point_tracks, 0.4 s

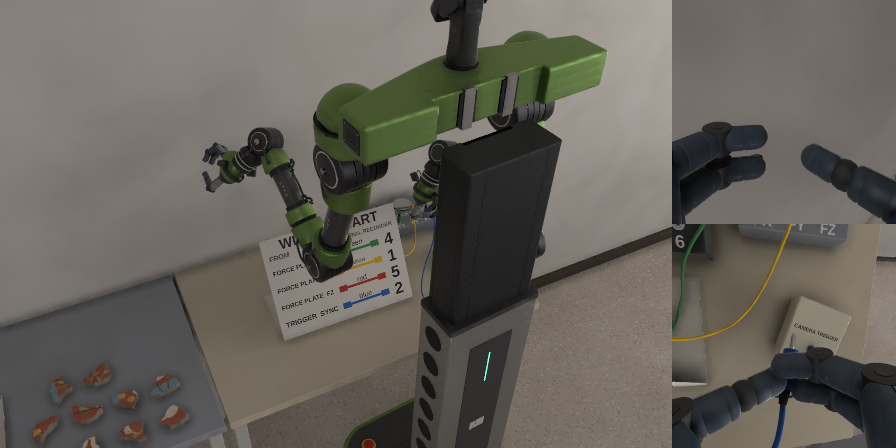R 284 -24 2006, 16 63 76, 84 -49 23, 0, tips 0 -7 129, 12 1 128, -12 12 132. L -366 -158 1838, -76 -5 64, -20 97 -15, 22, tips 0 20 129, 12 -19 131, -12 -19 130. Base. Camera 1487, -3 -76 -65
0: (426.1, 188.8, 1.915)
1: (425.4, 216.6, 2.004)
2: (430.7, 213.4, 2.009)
3: (0.000, -0.007, 0.129)
4: (0.012, 0.001, 0.128)
5: (-0.012, 0.012, 0.132)
10: (232.4, 166.4, 1.760)
11: (202.3, 173.7, 1.835)
12: (205.8, 159.2, 1.841)
13: (0.000, 0.020, 0.129)
14: (0.012, -0.019, 0.131)
15: (-0.012, -0.019, 0.130)
base: (0.000, 0.000, 0.000)

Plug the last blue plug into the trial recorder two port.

0: (399.2, 165.2, 1.987)
1: (395.6, 197.0, 2.063)
2: (401.6, 195.6, 2.067)
3: (0.000, 0.003, 0.123)
4: (0.012, -0.003, 0.125)
5: (-0.012, -0.006, 0.119)
10: (232.4, 166.5, 1.761)
11: (202.3, 173.7, 1.835)
12: (205.8, 159.3, 1.841)
13: (0.000, 0.021, 0.130)
15: (-0.012, -0.020, 0.130)
